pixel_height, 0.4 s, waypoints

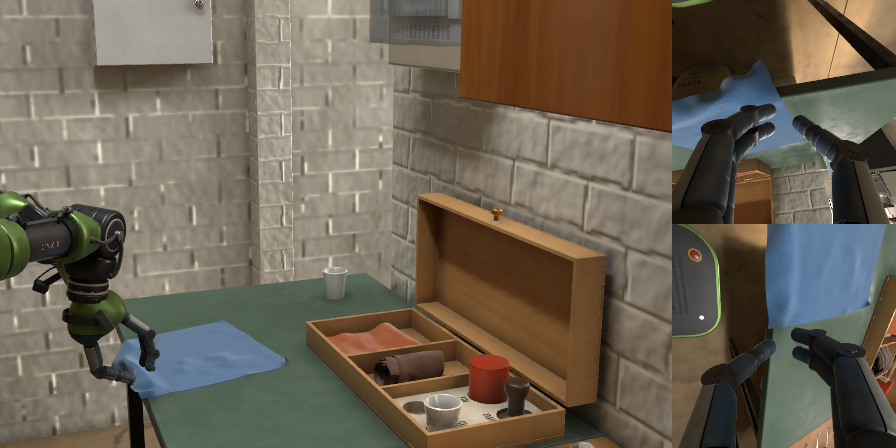R -313 529 1291, 42 86 30, 70 -52 49, 17, tips 0 -17 146, 12 16 147, -12 16 147. L -417 528 1551, 45 87 21, -15 -16 97, 18, tips 0 18 145, 12 -17 147, -12 -17 146. Base. Camera 586, 0 23 97, 100 0 0

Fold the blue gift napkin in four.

R136366057500501500500t500499500i500501500m500501500 L109312059500499500501t500500500i500499499m500500500 B501500500
